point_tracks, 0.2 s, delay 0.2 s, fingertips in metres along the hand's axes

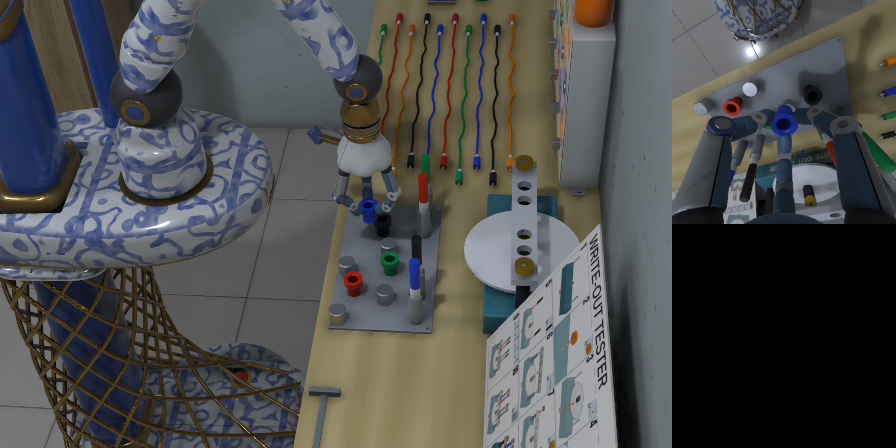R 53 -34 1773, 8 73 68, 86 -39 32, 26, tips 0 -21 146, 19 10 146, -18 11 146. Base. Camera 1302, -7 -73 -68
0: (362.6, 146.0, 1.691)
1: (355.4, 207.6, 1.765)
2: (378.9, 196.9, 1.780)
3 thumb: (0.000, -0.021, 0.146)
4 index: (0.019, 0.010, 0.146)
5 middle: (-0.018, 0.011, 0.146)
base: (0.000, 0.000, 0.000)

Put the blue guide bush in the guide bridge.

0: (409.1, 108.8, 1.646)
1: (404.3, 172.8, 1.721)
2: (418.0, 163.7, 1.735)
3 thumb: (0.000, -0.008, 0.141)
4 index: (0.004, 0.002, 0.138)
5 middle: (-0.003, 0.001, 0.138)
